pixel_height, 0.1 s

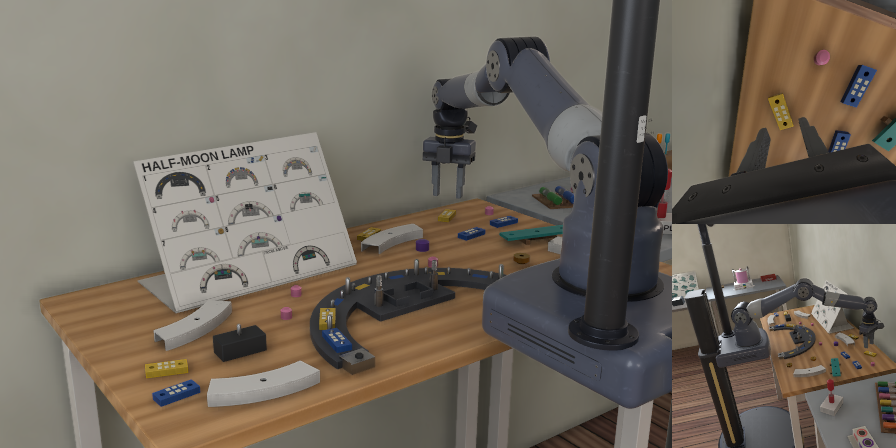R 250 545 1819, 0 100 -1, 91 0 -41, 43. Base. Camera 612, 0 32 95, 100 1 0

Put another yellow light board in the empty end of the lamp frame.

R448198048501493500500 B500500500
